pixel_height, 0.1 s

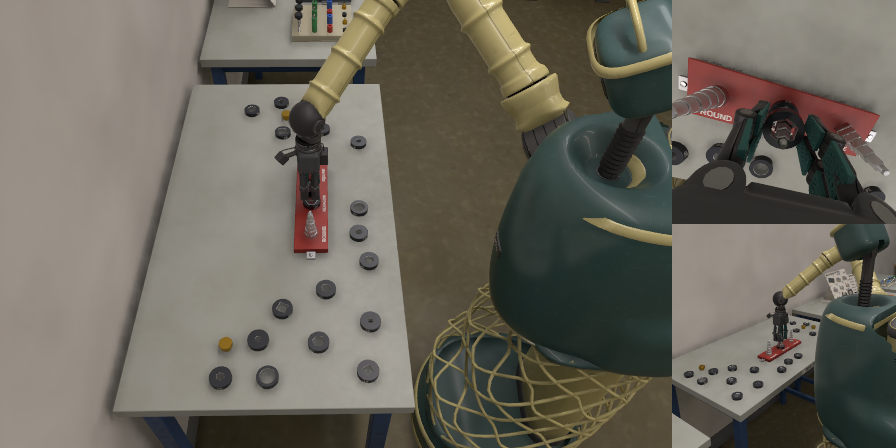R -63 1067 1012, 0 100 0, -1 0 100, 48. Base. Camera 1153, 0 77 64, 100 -1 0

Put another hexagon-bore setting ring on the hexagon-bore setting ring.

R310191063500500500490 B500500500
